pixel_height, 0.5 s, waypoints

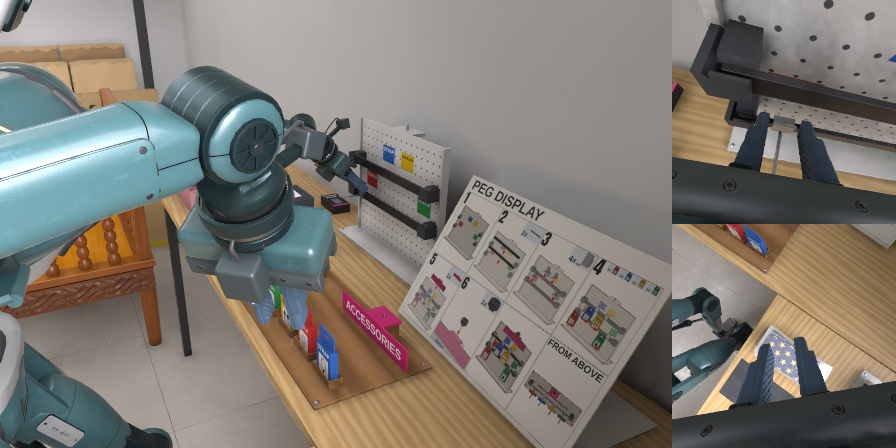R -50 266 423, 10 91 40, 96 1 -28, 22. L 55 433 1255, 62 72 31, 45 -1 -89, 30. Base. Camera 574, 0 39 92, 100 0 0

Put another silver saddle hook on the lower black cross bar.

R281310307 L352180156501501500500 B500500500
